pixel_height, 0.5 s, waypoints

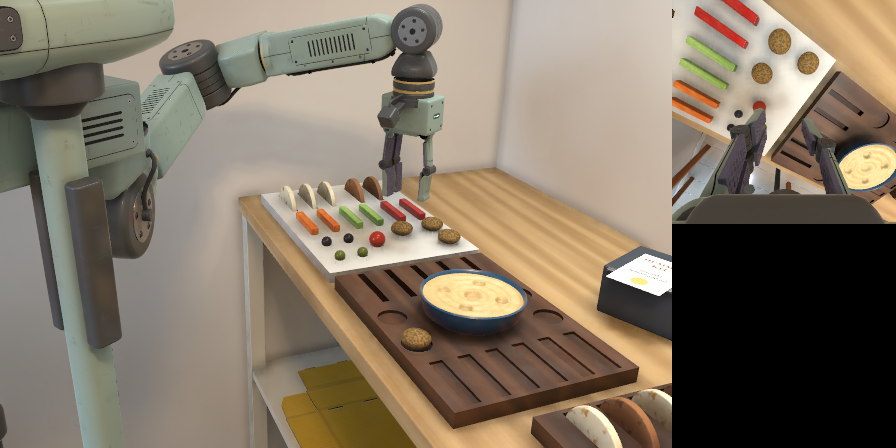R 122 385 1106, 0 100 -1, 82 0 -58, 46. Base. Camera 517, 1 38 93, 100 -2 0

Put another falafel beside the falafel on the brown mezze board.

R403203075501505500500 B500500500
